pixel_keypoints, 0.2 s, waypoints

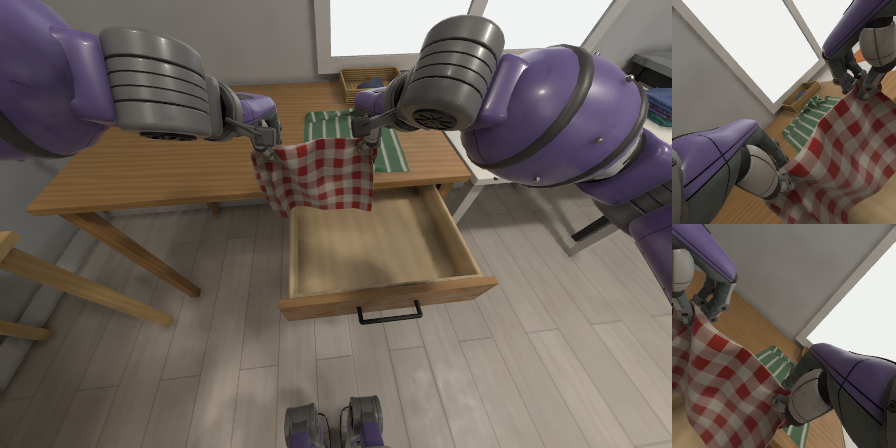R 54 -146 421, -3 38 92, -29 -89 36, 0, tips 23 47 121, 19 61 127, 5 50 123, -12 49 121. L -120 -132 410, -3 37 93, -18 91 -37, 0, tips 16 -42 125, 22 -57 124, 5 -55 126, -13 -51 122. Base. Head -6 54. Camera 1260, 0 -59 -81

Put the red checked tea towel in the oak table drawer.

R540293502t497525486i501474489m499496497r500501500 L412302502433398500436385501t504463479i498517492m500514493r500500500 B491439500 E499500
